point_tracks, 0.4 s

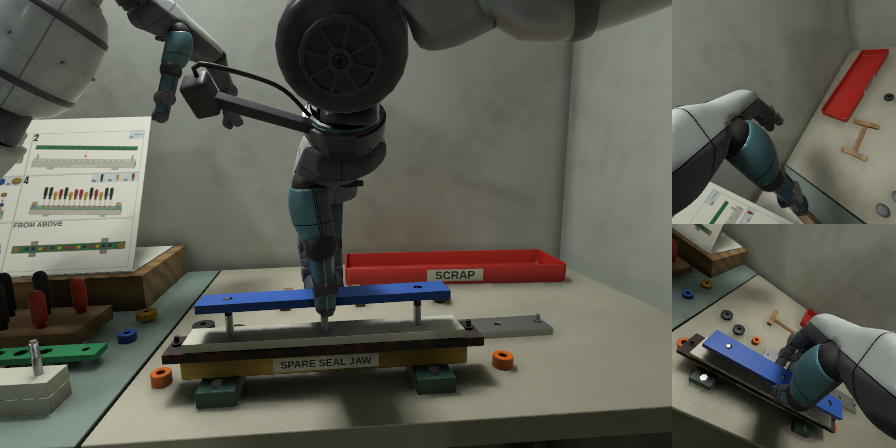R -12 67 417, 4 98 20, -6 -20 98, 26, tips 22 34 153, 34 80 155, 9 81 154. L -218 -177 640, 3 98 17, -53 16 -83, 119, tips 21 13 152, 30 -130 154, 6 -130 154. Base. Camera 242, -3 -98 -17
0: (317.6, 172.3, 0.393)
1: (324.1, 295.2, 0.394)
2: (322.9, 279.5, 0.440)
3: (0.022, 0.034, 0.153)
4: (0.034, 0.080, 0.155)
5: (0.009, 0.081, 0.154)
10: (192.4, 34.1, 0.619)
11: (161.0, 110.3, 0.582)
12: (231.7, 116.1, 0.697)
13: (0.021, 0.013, 0.152)
14: (0.030, -0.130, 0.154)
15: (0.006, -0.130, 0.154)
base: (0.000, 0.000, 0.000)

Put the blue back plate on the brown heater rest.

0: (316.4, 147.6, 0.389)
1: (322.6, 269.5, 0.398)
2: (321.8, 260.5, 0.428)
3: (0.024, 0.057, 0.146)
4: (0.032, 0.068, 0.151)
5: (0.008, 0.072, 0.150)
10: (192.2, 34.4, 0.619)
11: (160.8, 110.7, 0.582)
12: (231.6, 116.3, 0.697)
